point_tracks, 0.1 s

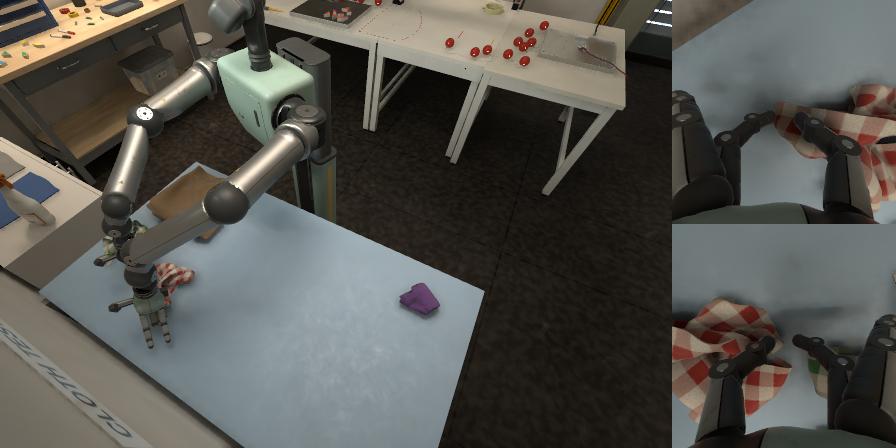R -687 169 1109, -15 71 69, -72 -56 41, 19, tips 0 -19 145, 23 100 132, 0 18 146, -23 103 129. L -582 293 1015, -25 69 68, -49 -70 52, 20, tips 0 21 144, 23 -99 132, 0 -17 146, -23 -101 131. Base. Camera 1824, 0 -60 -80
0: (127.6, 249.0, 1.026)
1: (140.5, 274.9, 1.101)
2: (135.3, 267.9, 1.117)
3: (0.000, -0.019, 0.145)
4: (0.023, 0.100, 0.132)
5: (0.000, 0.018, 0.146)
6: (-0.023, 0.103, 0.129)
10: (146.6, 294.8, 0.933)
11: (151.4, 309.6, 1.026)
12: (153.8, 320.2, 1.005)
13: (0.000, 0.021, 0.144)
14: (0.023, -0.099, 0.132)
15: (0.000, -0.017, 0.146)
16: (-0.023, -0.101, 0.131)
base: (0.000, 0.000, 0.000)

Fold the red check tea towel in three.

0: (129.9, 251.2, 1.032)
1: (142.6, 277.1, 1.106)
2: (137.0, 269.7, 1.123)
3: (0.000, -0.021, 0.146)
4: (0.023, 0.103, 0.128)
5: (0.000, 0.019, 0.147)
6: (-0.023, 0.102, 0.129)
10: (148.1, 296.6, 0.941)
11: (152.5, 310.8, 1.034)
12: (155.1, 322.2, 1.011)
13: (0.000, 0.021, 0.145)
14: (0.023, -0.103, 0.128)
15: (0.000, -0.019, 0.146)
16: (-0.023, -0.102, 0.130)
